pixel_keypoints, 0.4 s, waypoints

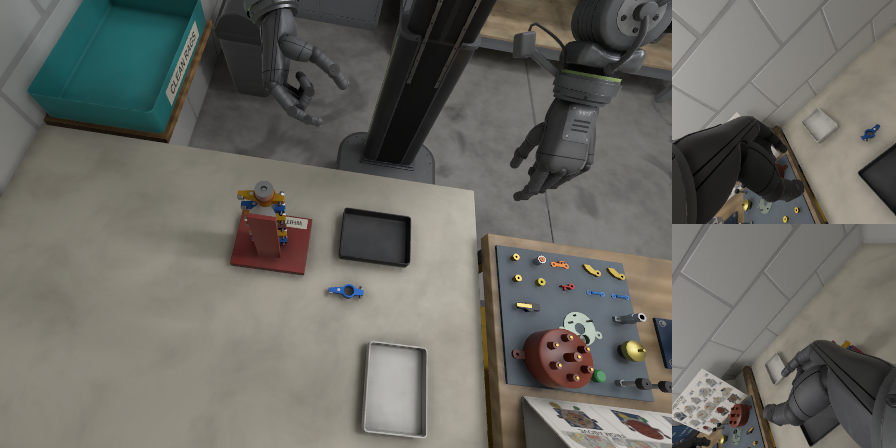R -12 -153 431, 82 56 14, -58 79 20, 27, tips 12 12 105, 12 66 105, 5 37 62, -8 34 55, -18 33 50. L 254 -64 481, -11 39 91, 11 -91 40, 26, tips 12 -13 105, 13 -65 105, 5 -37 62, -9 -34 56, -18 -33 50. Base. Camera 748, 11 -39 -91

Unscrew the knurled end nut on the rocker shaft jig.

R401238642458279482447327518t500500500i500500500m500500500r500500500l501500500 L745345500678410500682452500t500500500i500500500m500500499r500500499l500500500 B500500500
